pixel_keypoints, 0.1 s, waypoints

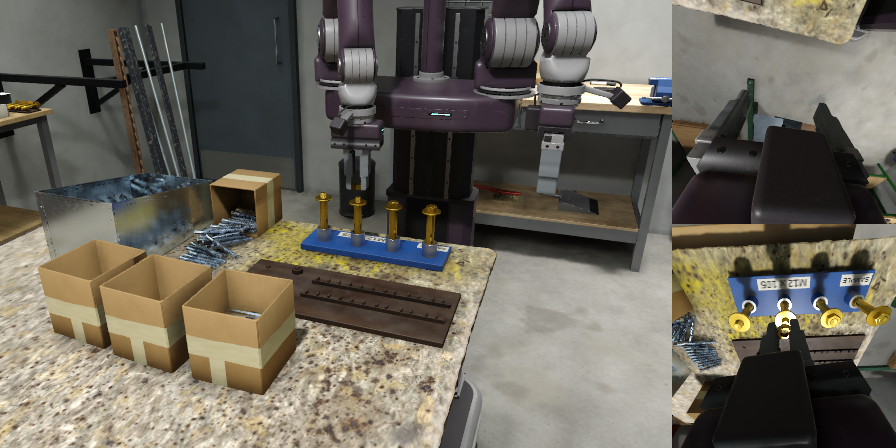R 43 -83 1104, 1 92 39, 97 8 -22, 18. L 351 -78 917, 1 92 39, 37 -37 85, 94. Base. Camera 509, -2 -92 -39

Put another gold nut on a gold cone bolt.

R520353502513443500528442505 L720320500 B500500500
